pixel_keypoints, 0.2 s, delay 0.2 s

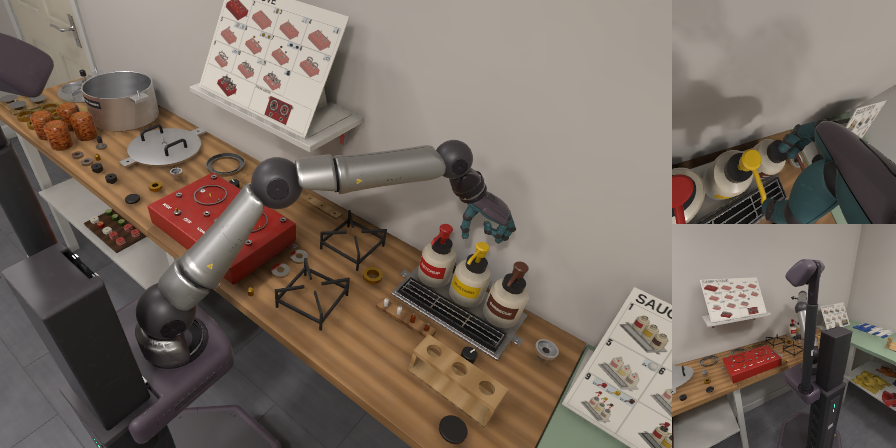R 336 25 1061, -5 76 65, 100 5 1, 59, tips 15 10 124, 23 84 125, 6 84 125, -10 40 66, -21 39 60. Base. Camera 942, 5 -76 -65

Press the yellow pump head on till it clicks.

R645456420611521426650525426t500499500i500500500m500500500r500500500l500500499
